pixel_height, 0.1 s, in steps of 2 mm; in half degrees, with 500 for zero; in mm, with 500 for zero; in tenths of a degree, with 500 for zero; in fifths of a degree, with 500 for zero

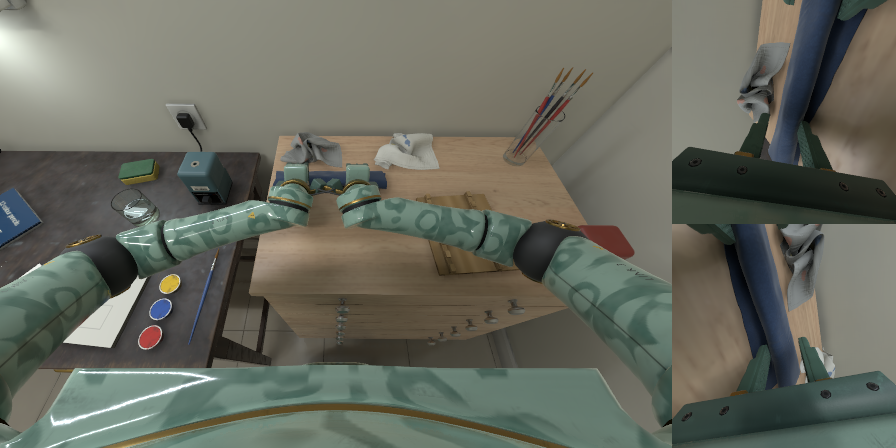R 45 480 430, 0 57 82, 1 -82 57, 39. L -83 479 433, 1 56 83, -1 83 -56, 39. Base. Head 0 58. Camera 1339, 0 85 53, 100 0 0

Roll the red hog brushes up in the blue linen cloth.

R353181431497500499500 L302180431497500500500 B500500500
